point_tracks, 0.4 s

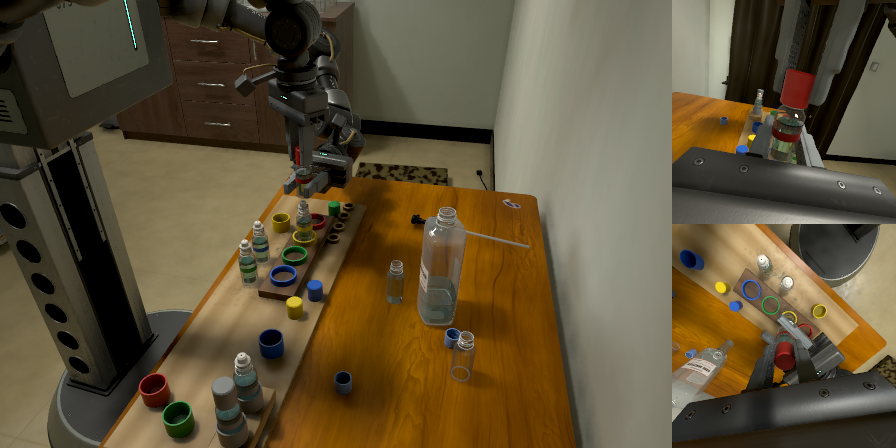R -61 -120 861, 1 83 55, -60 -44 67, 26. L -65 -62 879, -39 47 -79, -92 -21 33, 28. Base. Camera 590, -2 -84 -55
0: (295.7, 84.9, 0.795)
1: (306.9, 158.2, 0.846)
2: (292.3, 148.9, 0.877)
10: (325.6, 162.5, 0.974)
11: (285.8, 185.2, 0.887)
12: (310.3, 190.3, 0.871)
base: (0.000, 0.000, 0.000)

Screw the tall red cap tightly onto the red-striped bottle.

0: (295.7, 84.9, 0.794)
1: (304.6, 156.8, 0.850)
2: (295.5, 150.7, 0.871)
10: (324.1, 162.2, 0.975)
11: (287.2, 185.7, 0.885)
12: (307.3, 189.5, 0.872)
